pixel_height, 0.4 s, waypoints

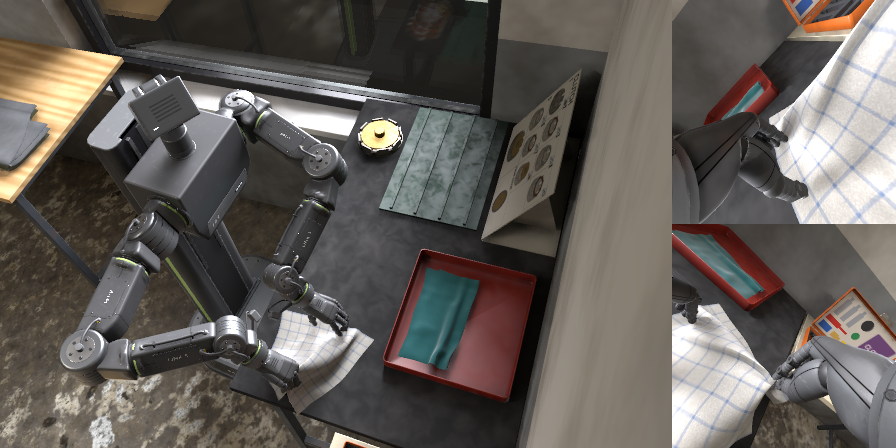R -289 1318 510, 0 100 0, 93 0 -38, 0, tips 11 39 102, 19 44 106, 1 45 105, -10 39 103, -24 40 92. L -217 1403 668, 0 100 0, -92 0 39, 59, tips 12 -3 105, 17 -75 108, 3 -76 105, -11 -76 102, -23 -78 91. Base. Camera 1422, -11 81 57, 99 14 0

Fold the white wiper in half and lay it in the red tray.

R289376104t508532477i496476486m504488494r500500500l500500500 L327327012500500500502t500500500i501496497m500500500r500500500l500500500 B500500500
